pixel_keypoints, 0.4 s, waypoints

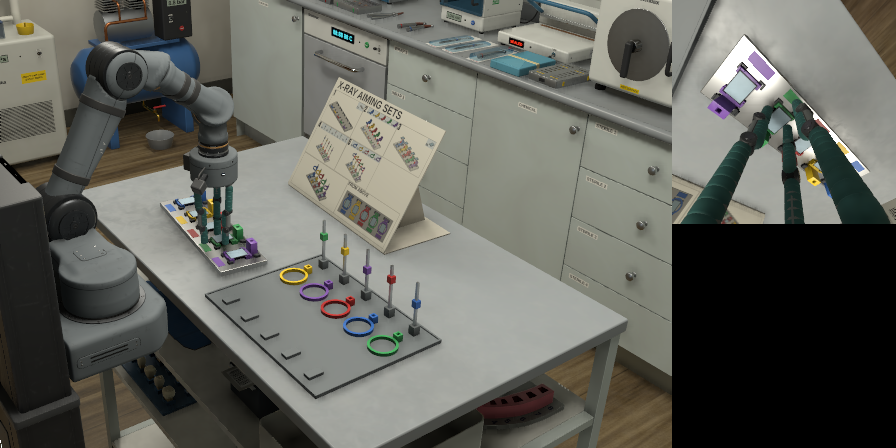R -265 24 1896, -4 88 48, -87 20 -45, 37. Base. Camera 951, 2 -88 -47

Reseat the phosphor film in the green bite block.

R384438496390507497369512498 B500500500
